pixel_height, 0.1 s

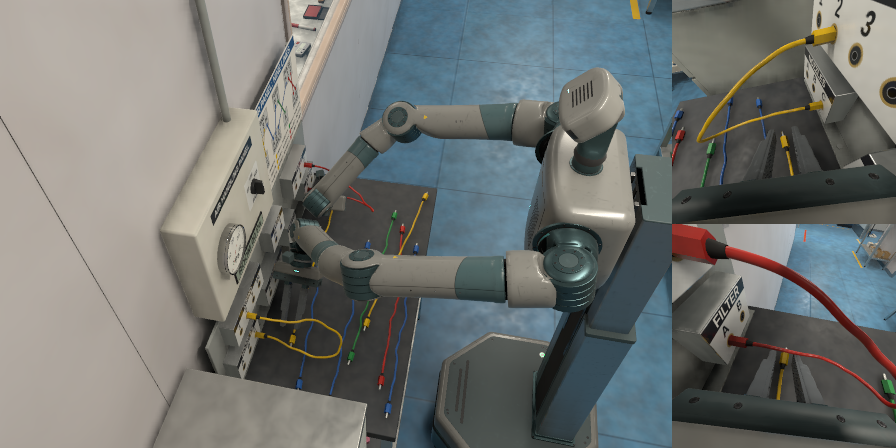R -76 1477 1393, 14 71 69, 98 -1 -19, 30. L -191 1442 897, -20 70 -68, -96 1 28, 30. Base. Camera 1515, -3 75 66, 100 4 0

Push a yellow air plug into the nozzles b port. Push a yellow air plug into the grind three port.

R332198038500500500500 L290324064501501500500 B500500500
